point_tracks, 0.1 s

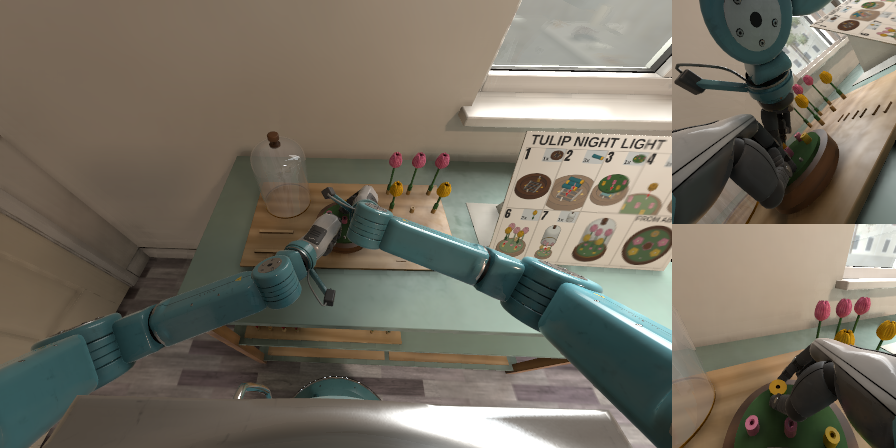R 26 -50 644, -48 12 87, 66 -60 45, 8, tips 13 32 123, 16 65 126, 7 45 62. L 2 25 597, 25 10 96, -37 93 0, 0, tips 21 -44 80, 18 -43 123, 6 -43 74. Base. Camera 548, 0 -59 -80
0: (373.0, 194.0, 0.540)
1: (341.5, 206.9, 0.638)
2: (348.3, 201.0, 0.650)
3: (0.013, 0.032, 0.123)
4: (0.016, 0.065, 0.126)
5: (0.007, 0.045, 0.062)
10: (320.7, 229.4, 0.481)
11: (334.3, 237.0, 0.596)
12: (337.4, 229.4, 0.597)
13: (0.021, -0.044, 0.080)
14: (0.018, -0.043, 0.123)
15: (0.006, -0.043, 0.074)
base: (0.000, 0.000, 0.000)

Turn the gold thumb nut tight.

0: (373.3, 193.6, 0.541)
1: (342.0, 206.4, 0.640)
2: (348.8, 200.6, 0.652)
3: (0.013, 0.031, 0.123)
4: (0.016, 0.066, 0.126)
10: (320.9, 232.7, 0.493)
11: (333.4, 240.6, 0.608)
12: (336.4, 233.1, 0.609)
13: (0.021, -0.045, 0.080)
14: (0.020, -0.033, 0.117)
15: (0.007, -0.043, 0.075)
